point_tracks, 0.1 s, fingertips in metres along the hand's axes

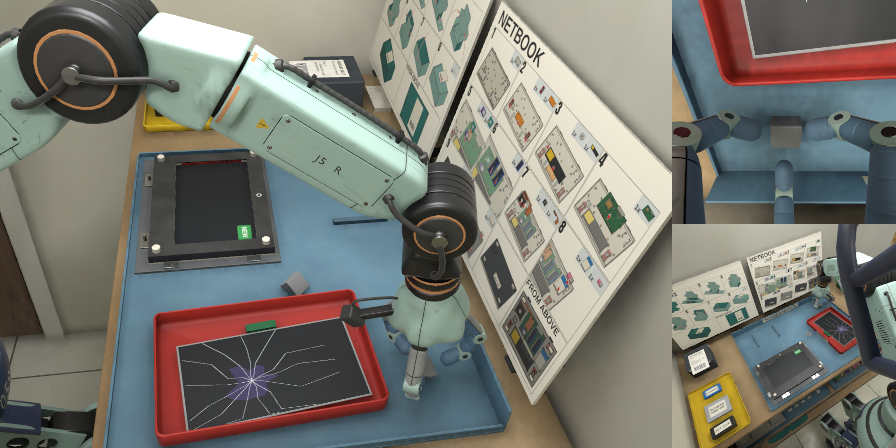R 109 177 791, 3 76 65, 34 -62 71, 44, tips 0 -30 133, 26 15 133, -25 15 133. Base. Camera 662, 6 -77 -64
0: (429.1, 299.7, 0.712)
1: (415.9, 385.4, 0.768)
2: (428.3, 345.8, 0.813)
3 thumb: (0.000, -0.030, 0.133)
4 index: (0.026, 0.015, 0.133)
5 middle: (-0.025, 0.015, 0.133)
base: (0.000, 0.000, 0.000)

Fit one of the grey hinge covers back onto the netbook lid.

0: (428.4, 300.0, 0.714)
1: (415.9, 385.5, 0.770)
2: (428.3, 346.0, 0.815)
4 index: (0.025, 0.015, 0.132)
5 middle: (-0.025, 0.015, 0.132)
